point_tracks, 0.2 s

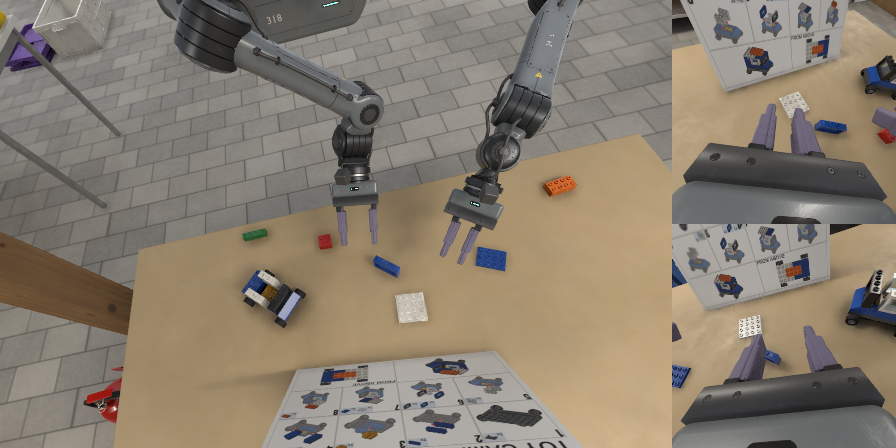R 50 32 733, 8 99 8, -99 7 14, 54. L 234 60 674, -32 92 22, -85 -38 36, 24. Camera 785, -15 -47 -87
0: (354.0, 182.2, 0.723)
1: (375.4, 236.6, 0.728)
2: (341.3, 238.8, 0.738)
10: (477.3, 196.6, 0.648)
11: (441.7, 248.5, 0.682)
12: (463.4, 257.7, 0.666)

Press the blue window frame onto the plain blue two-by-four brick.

0: (349.4, 185.8, 0.728)
1: (375.1, 236.9, 0.734)
2: (346.6, 242.8, 0.738)
10: (477.5, 196.5, 0.648)
11: (441.9, 248.4, 0.682)
12: (463.6, 257.6, 0.666)
